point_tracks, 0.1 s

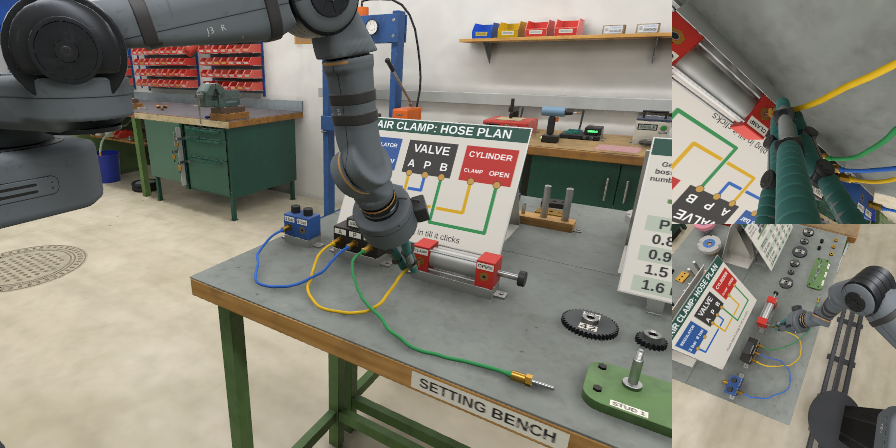R 145 78 896, 36 55 75, -42 82 -39, 10. Camera 1283, 0 -94 -34
0: (391.8, 230.0, 0.806)
1: (410.6, 255.9, 0.902)
2: (405.1, 268.9, 0.890)

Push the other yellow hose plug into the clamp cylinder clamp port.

0: (396.3, 227.4, 0.819)
1: (413.6, 255.1, 0.914)
2: (410.0, 263.7, 0.906)
